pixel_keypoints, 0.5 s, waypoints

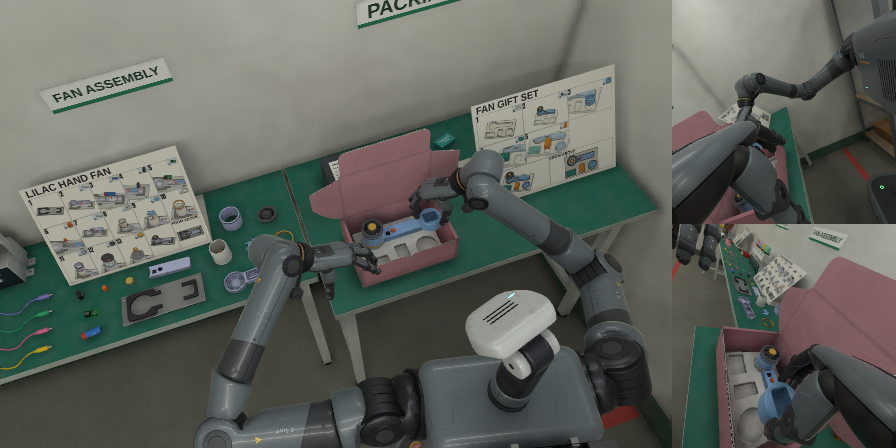R 238 -20 1326, 3 64 77, -88 -34 32, 48, tips 17 12 124, 26 76 125, 6 77 125, -13 42 57. L 36 127 1166, 38 59 71, -84 55 0, 96, tips 17 13 122, 29 -106 123, 6 -107 125, -18 -107 121. Base. Camera 2004, -10 -57 -81

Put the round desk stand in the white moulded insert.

R592468550596519549577509544t501521497i499490498m500488497r500499500 L494539500t500500500
